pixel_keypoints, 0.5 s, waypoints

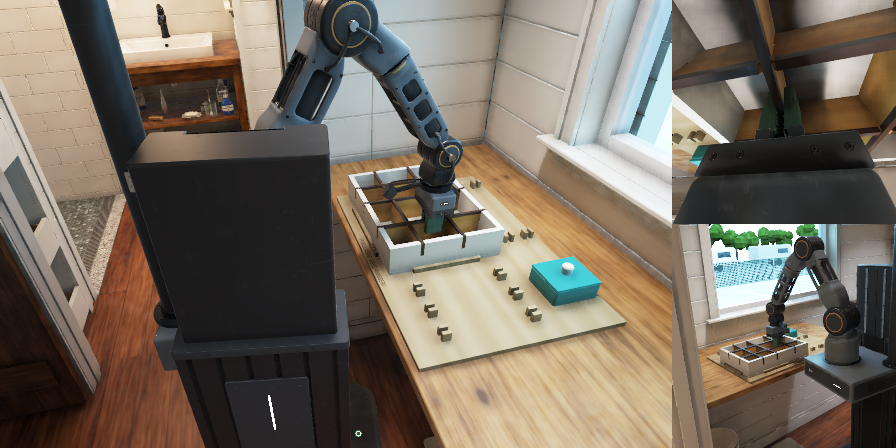R 217 4 1026, 3 83 56, -23 -54 81, 6. Base. Camera 645, -3 -83 -56

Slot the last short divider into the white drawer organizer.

R599432500598510492589493508 B500500500
